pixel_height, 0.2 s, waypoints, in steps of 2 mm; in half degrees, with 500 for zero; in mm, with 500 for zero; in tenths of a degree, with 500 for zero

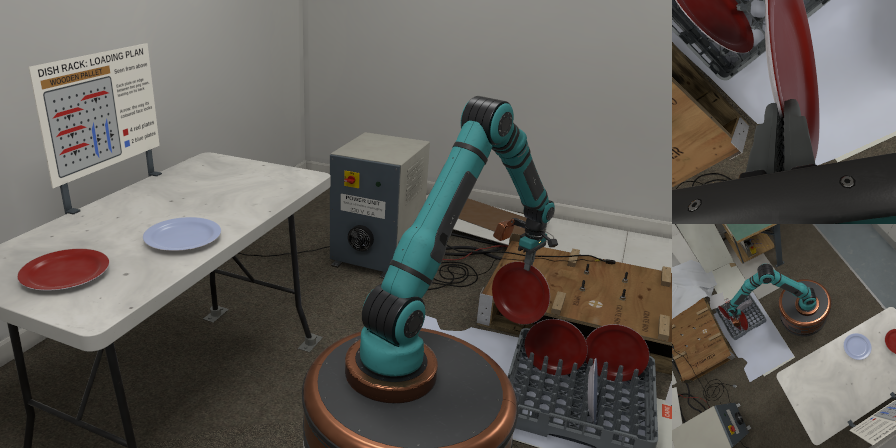R 694 1075 1984, -3 100 2, -73 -1 -69, 3. Base. Camera 1574, 0 42 91, 100 0 0

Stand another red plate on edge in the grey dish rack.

R542281226505478496497 B500500500
